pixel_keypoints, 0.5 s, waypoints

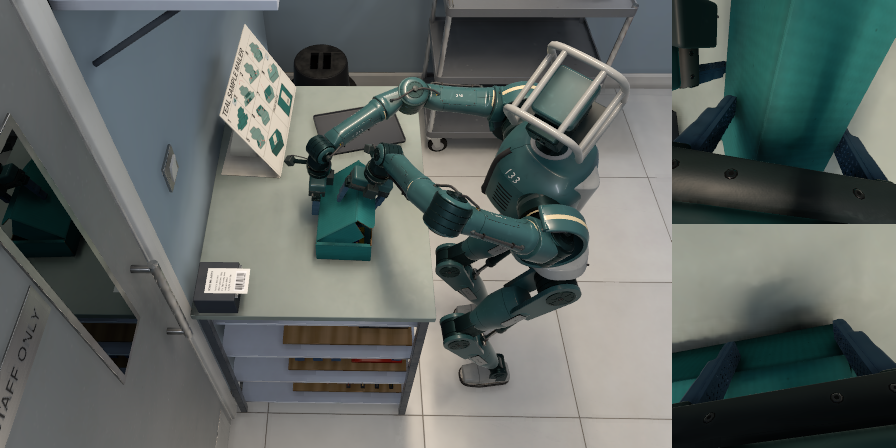R -58 -80 1738, -8 58 81, 3 -81 58, 96. L 60 -63 1645, -35 53 77, 94 23 27, 93. Base. Camera 1438, -1 -58 -82

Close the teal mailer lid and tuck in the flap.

R482419500479484499481435502 L534438513525478510496462505 B500500500
